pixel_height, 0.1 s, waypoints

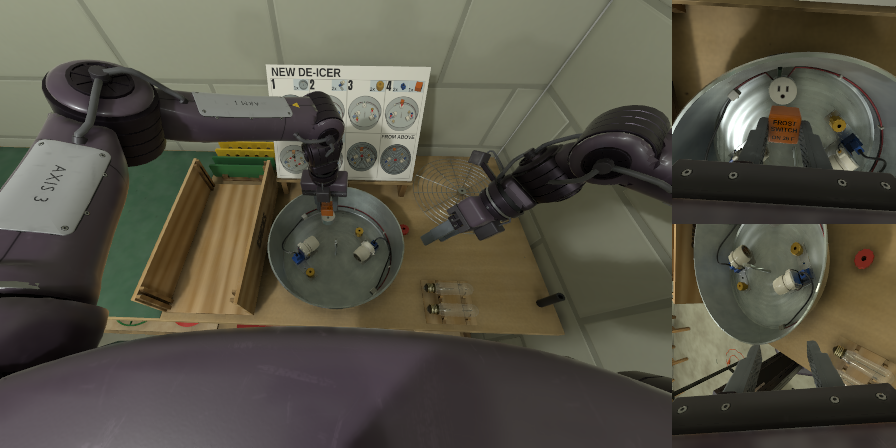R 205 457 240, -51 86 -4, 79 49 38, 50. L -26 574 400, 2 100 0, 100 -2 -8, 33. Base. Camera 686, 0 86 51, 100 0 0

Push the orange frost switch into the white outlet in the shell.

R458246227531448494500 L326207098500497502467 B500500500
